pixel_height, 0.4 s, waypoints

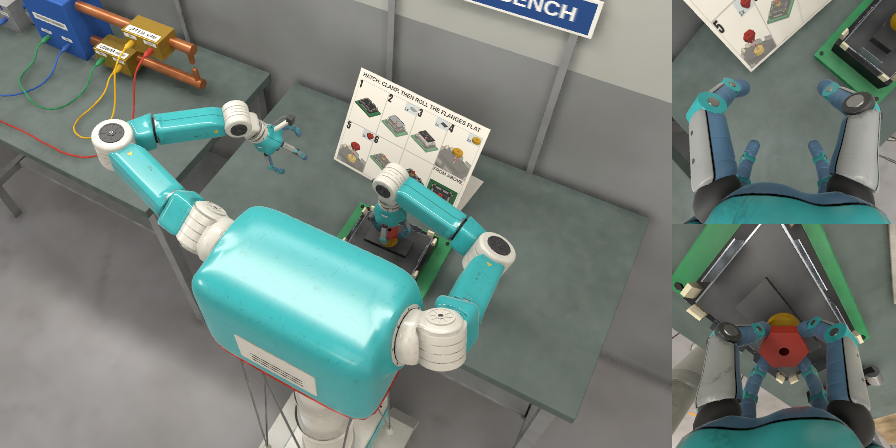R 85 1413 951, 1 100 1, 92 -1 -39, 42, tips 0 -28 122, 28 0 122, 0 28 123, -28 0 122. L -178 1305 1144, 52 83 21, 74 -31 -60, 94, tips 0 53 124, 54 0 123, 0 -54 123, -54 0 123. Base. Camera 1522, -3 82 57, 100 4 0

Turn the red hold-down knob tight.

R389231108500501500485t500520492i473498487m500473487r528498486 L289151217500500500501t500500500i500500500m500500500r500500500 B500500500
